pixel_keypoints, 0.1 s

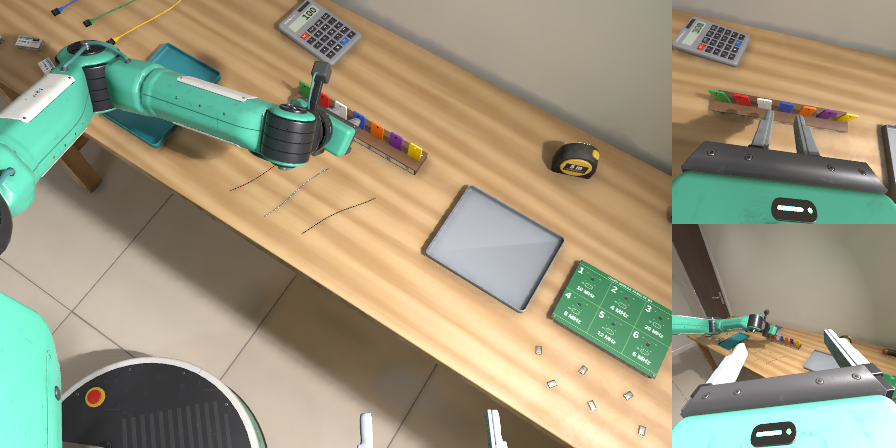R 90 195 578, -1 -89 46, 100 -5 -7, 110. L 14 -182 1038, 40 -27 88, 83 51 -22, 29. Camera 975, 0 -39 -92

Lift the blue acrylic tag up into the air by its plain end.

R603919501525801500659796500 L479356507520354507496334507
